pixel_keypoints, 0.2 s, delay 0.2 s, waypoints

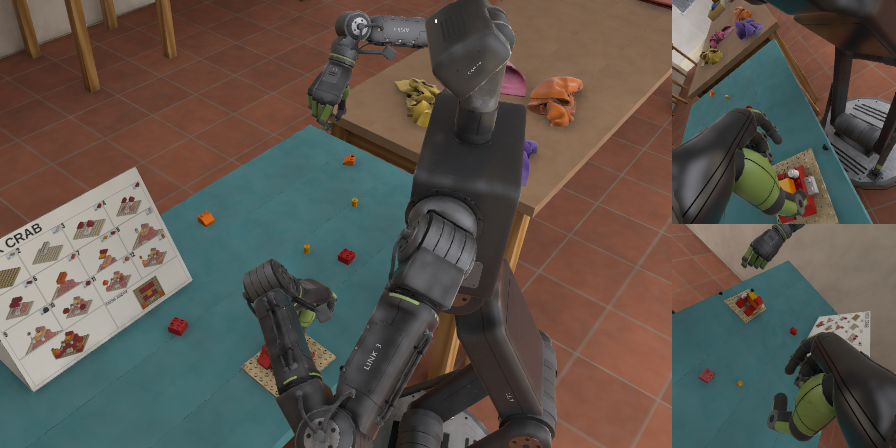R -7 -225 1529, -4 75 66, -49 56 -67, 14, tips 17 26 106, 17 67 108, 7 43 74, -10 40 66, -21 39 59. L -40 201 1288, 0 77 63, -58 51 -63, 42, tips 16 -5 123, 16 -80 114, 6 -44 74, -10 -40 66, -22 -40 59. Base. Camera 1164, 4 -76 -65

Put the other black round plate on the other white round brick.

R498282500500346501491358498t500500500i500500500m500500500r500501499l500500500 L492604538489681538502658530t500488484i501509493m500500500r500500500l500500500 B500500500
